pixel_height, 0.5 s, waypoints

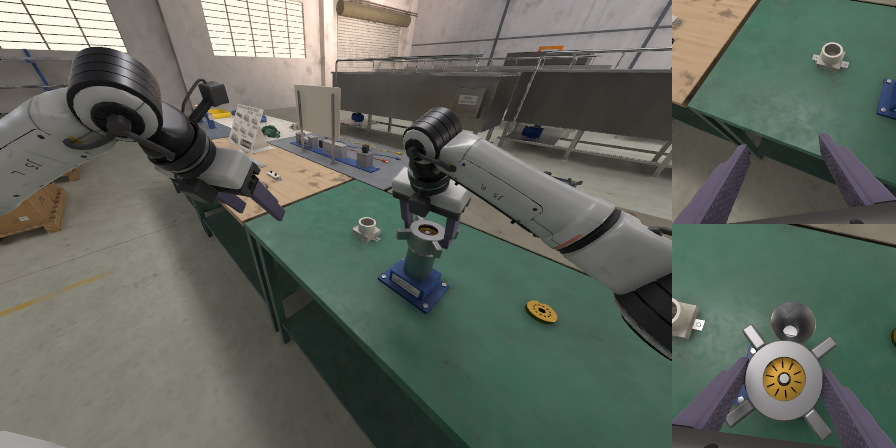R 213 313 416, 29 90 31, 72 0 -69, 82. L -155 231 385, 19 81 56, 95 0 -32, 81. Camera 488, 0 57 82, 100 0 0

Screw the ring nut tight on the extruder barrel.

R426233172499500500518
